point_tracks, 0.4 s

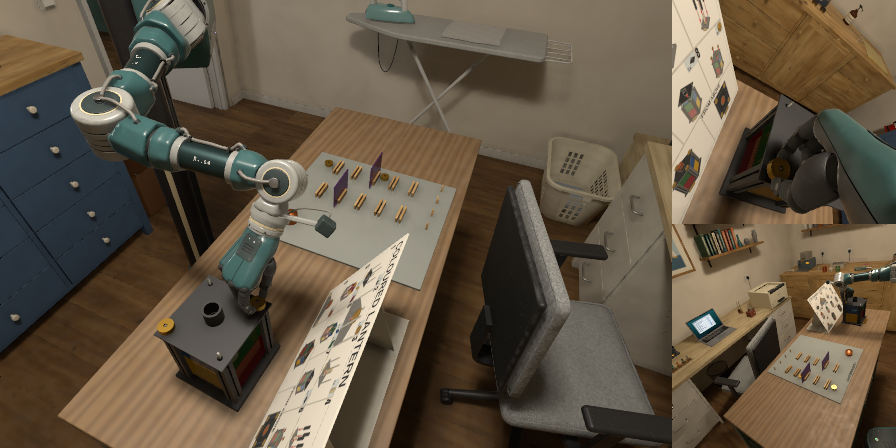R -138 136 695, -2 71 70, -58 56 -59, 9, tips 11 30 124, 16 64 125, 6 45 63, -10 43 56, -22 41 51. Base. Camera 769, 2 -71 -70
0: (248.0, 255.3, 0.611)
1: (262.6, 294.3, 0.703)
2: (251.1, 305.4, 0.686)
3: (0.011, 0.030, 0.124)
4: (0.016, 0.064, 0.125)
5: (0.006, 0.045, 0.063)
6: (-0.010, 0.043, 0.056)
7: (-0.022, 0.041, 0.051)
base: (0.000, 0.000, 0.000)

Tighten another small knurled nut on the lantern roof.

0: (247.5, 249.8, 0.603)
1: (263.3, 289.1, 0.697)
2: (249.9, 301.8, 0.677)
3: (0.011, 0.027, 0.124)
4: (0.015, 0.067, 0.125)
5: (0.006, 0.044, 0.063)
6: (-0.010, 0.043, 0.055)
